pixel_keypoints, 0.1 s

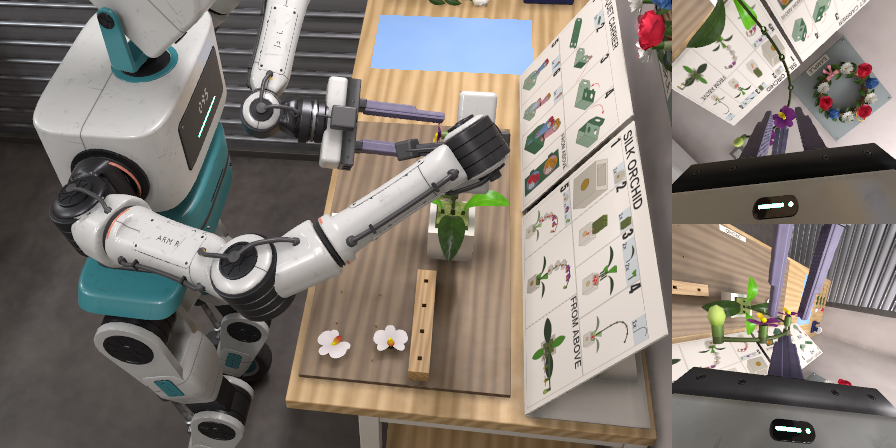R 201 -128 1147, 15 -15 98, 6 -98 -16, 0. L 147 -133 1158, 99 10 8, 10 -99 12, 42. Base. Camera 1149, -6 -66 -75

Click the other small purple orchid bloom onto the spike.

R635376500633382500634358500 L520352500600340499598392500 B500500500
